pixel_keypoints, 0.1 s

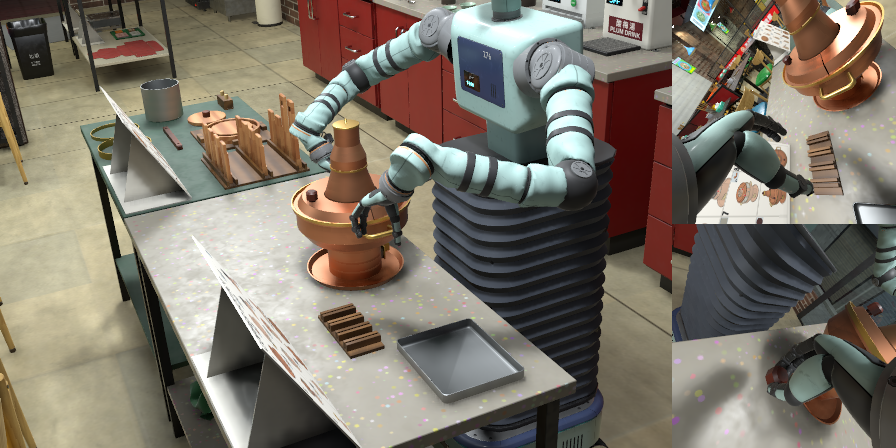R 21 -65 2086, 7 90 44, 76 24 -61, 17, tips 12 25 104, 18 56 105, 3 53 104. L 82 21 1560, 7 90 43, 80 21 -57, 68, tips 12 1 105, 18 -79 105, 3 -79 106. Base. Camera 1687, -7 -90 -44

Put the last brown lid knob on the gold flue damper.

R502376493503441491510444495t504525490i499480492m501493497 L539429500562524499522508501t500500500i500500500m500500500
